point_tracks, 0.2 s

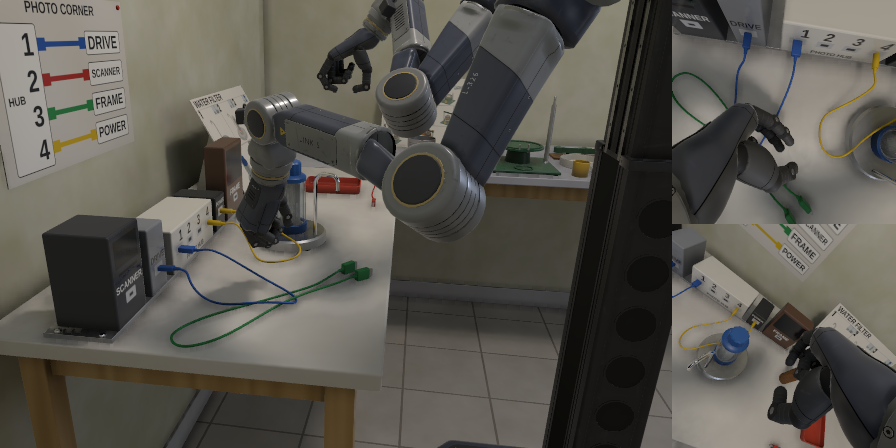R 20 -275 1149, -2 94 33, -99 -6 12, 17, tips 17 24 106, 17 70 107, 6 44 74, -10 40 66, -21 39 60. L -102 8 958, 39 46 80, 74 -67 3, 20, tips 15 -29 124, 24 -64 125, 6 -64 125, -10 -40 66, -21 -39 59. Base. Camera 433, 2 -94 -33
0: (345.6, 33.9, 1.109)
1: (352.9, 93.9, 1.146)
2: (335.5, 93.3, 1.151)
3: (0.017, 0.024, 0.106)
4: (0.017, 0.070, 0.107)
5: (0.006, 0.044, 0.074)
6: (-0.010, 0.040, 0.066)
7: (-0.021, 0.039, 0.060)
10: (242.1, 193.7, 0.862)
11: (285.9, 220.1, 0.959)
12: (269.1, 235.3, 0.958)
13: (0.015, -0.029, 0.124)
14: (0.024, -0.064, 0.125)
15: (0.006, -0.064, 0.125)
16: (-0.010, -0.040, 0.066)
17: (-0.021, -0.039, 0.059)
base: (0.000, 0.000, 0.000)

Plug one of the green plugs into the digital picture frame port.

0: (345.5, 33.9, 1.108)
1: (352.9, 93.9, 1.146)
2: (335.5, 93.3, 1.151)
3: (0.017, 0.024, 0.107)
4: (0.017, 0.069, 0.107)
6: (-0.009, 0.040, 0.066)
7: (-0.022, 0.039, 0.060)
10: (251.5, 192.6, 0.872)
11: (295.8, 224.8, 0.961)
12: (276.8, 236.8, 0.964)
15: (0.006, -0.065, 0.125)
16: (-0.010, -0.040, 0.065)
